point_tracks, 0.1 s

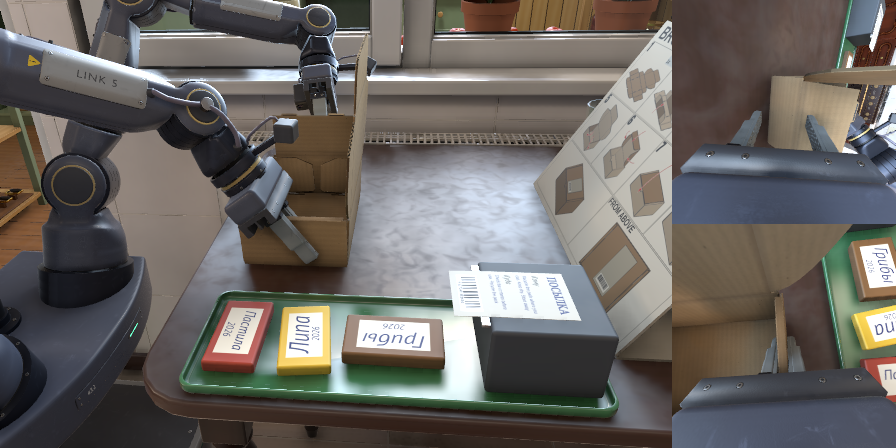R -37 33 737, 61 72 33, -11 49 -86, 9. L -18 -131 930, 8 95 -29, -10 -28 -96, 64. Base. Camera 410, -3 -88 -48
0: (247.1, 180.1, 0.698)
1: (308.8, 242.4, 0.750)
2: (305.4, 254.0, 0.725)
10: (318.9, 80.8, 0.964)
11: (321.1, 133.4, 0.890)
12: (326.9, 154.3, 0.970)
base: (0.000, 0.000, 0.000)

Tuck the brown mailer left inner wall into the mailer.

0: (246.4, 182.7, 0.698)
1: (308.4, 246.0, 0.746)
2: (306.1, 254.0, 0.729)
10: (316.6, 83.6, 0.937)
11: (318.8, 139.0, 0.864)
12: (325.0, 159.2, 0.945)
